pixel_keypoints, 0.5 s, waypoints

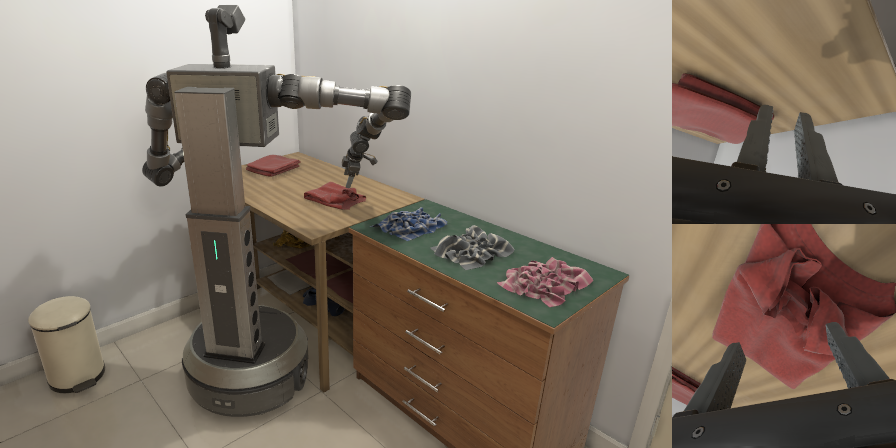R 51 -198 2320, -22 67 70, 7 73 -68, 74. L -517 -303 2559, 13 49 86, -98 -7 19, 22. Base. Camera 1670, -2 -91 -41

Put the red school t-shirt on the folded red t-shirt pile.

R515398505512421506506440499 L385383500 B500500500
